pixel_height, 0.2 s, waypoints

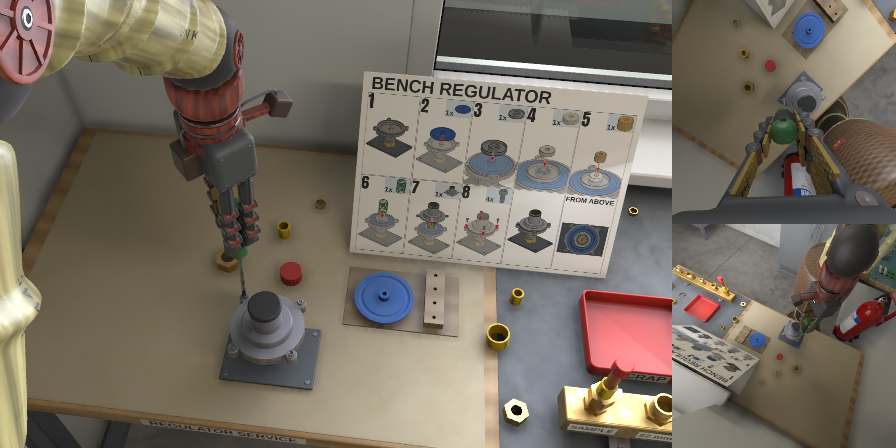R -127 689 534, 0 100 1, 59 1 -81, 30. Camera 950, 0 79 61, 100 -1 0

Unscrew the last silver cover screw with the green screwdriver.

R230224263500560501491
